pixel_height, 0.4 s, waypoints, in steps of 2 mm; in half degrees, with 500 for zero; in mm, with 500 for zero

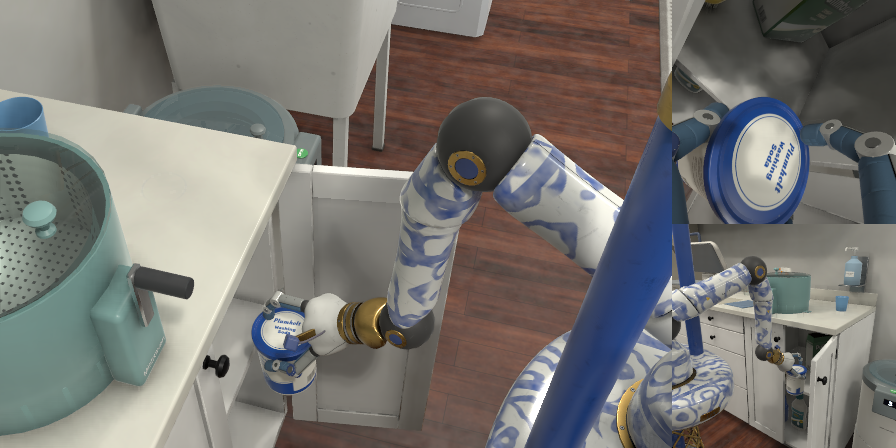R -84 980 690, -73 57 37, 13 -41 90, 81, tips 0 -61 146, 21 13 142, -51 30 146. Camera 1654, 0 73 68, 100 -1 0

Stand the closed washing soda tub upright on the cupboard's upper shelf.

R218309323501500500485t501522499i500500500m523474494
